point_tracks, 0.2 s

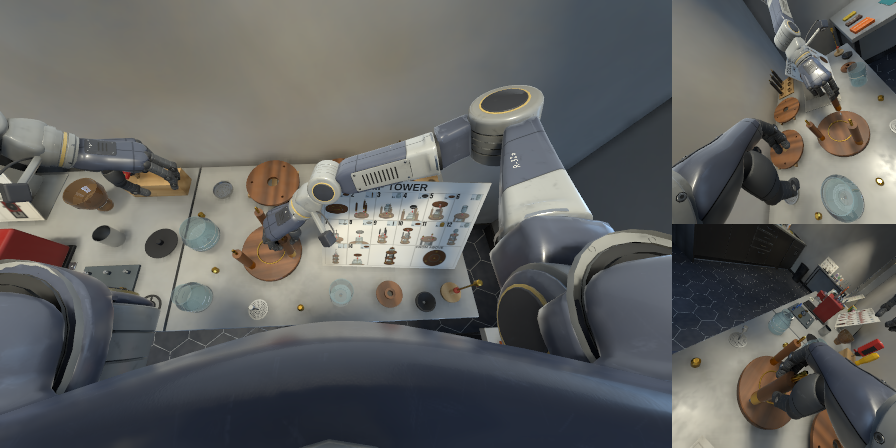R -132 48 636, -5 43 90, -95 26 -17, 18, tips 15 32 124, 23 65 125, 6 65 125, -11 43 56, -22 42 51. L -389 -82 531, 5 38 92, -92 37 -11, 44, tips 15 -17 124, 24 -76 125, 6 -76 125, -10 -41 66, -21 -39 60. Base. Head -3 66. Camera 765, 0 -41 -91
0: (277.3, 221.7, 0.528)
1: (292.1, 239.4, 0.640)
2: (277.8, 243.3, 0.633)
3: (0.015, 0.032, 0.124)
4: (0.023, 0.065, 0.125)
5: (0.006, 0.065, 0.125)
6: (-0.011, 0.043, 0.056)
7: (-0.022, 0.042, 0.051)
10: (108.2, 149.5, 0.420)
11: (143.2, 191.0, 0.527)
12: (172.5, 180.7, 0.534)
13: (0.015, -0.017, 0.124)
14: (0.024, -0.076, 0.125)
15: (0.006, -0.076, 0.125)
16: (-0.010, -0.041, 0.066)
17: (-0.021, -0.039, 0.060)
base: (0.000, 0.000, 0.000)
head: (-0.051, 1.150)

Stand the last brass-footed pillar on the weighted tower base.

0: (278.8, 225.2, 0.545)
1: (290.3, 242.3, 0.655)
2: (281.9, 244.6, 0.651)
3: (0.016, 0.043, 0.121)
4: (0.023, 0.059, 0.124)
5: (0.006, 0.059, 0.123)
6: (-0.010, 0.043, 0.056)
7: (-0.021, 0.041, 0.052)
10: (108.0, 149.5, 0.420)
11: (143.0, 191.0, 0.527)
12: (172.4, 180.7, 0.534)
13: (0.015, -0.016, 0.124)
16: (-0.010, -0.040, 0.066)
17: (-0.021, -0.039, 0.059)
